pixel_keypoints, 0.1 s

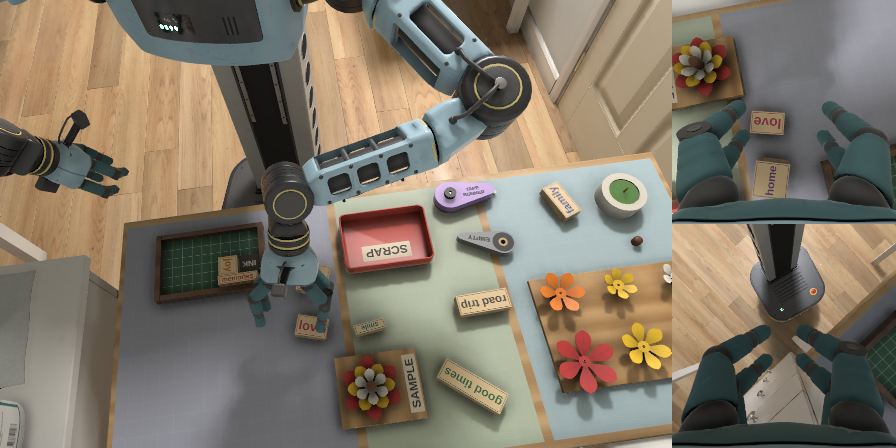R -418 -91 883, 29 9 95, 81 51 -30, 26, tips 19 -21 131, 19 21 131, -19 21 131, -19 -21 131. L -69 145 765, -1 85 53, -99 -7 8, 78, tips 19 47 131, 19 -47 131, -19 -48 131, -19 47 131. Base. Camera 825, -5 -44 -90

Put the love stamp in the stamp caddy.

R219404500265415501283435499t500501500i500500500m500499500r500501500 L472558515441643509500657505t500500500i500499500m500500500r500500500 B500500500
